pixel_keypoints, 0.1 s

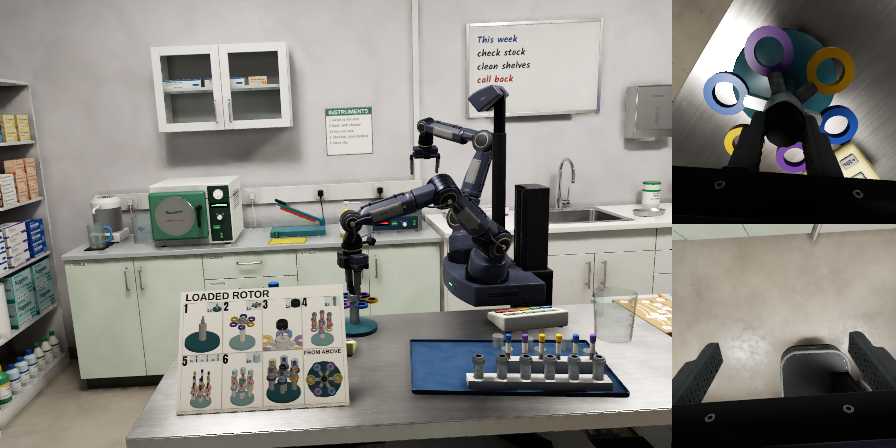R 422 -253 2613, 3 89 45, 100 -6 6, 110. L 58 211 1792, 4 98 19, 58 13 -80, 30. Base. Camera 690, -4 -98 -19

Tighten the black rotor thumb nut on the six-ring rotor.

R588384500573421500600419500 L515541500519597500514592499 B500500500
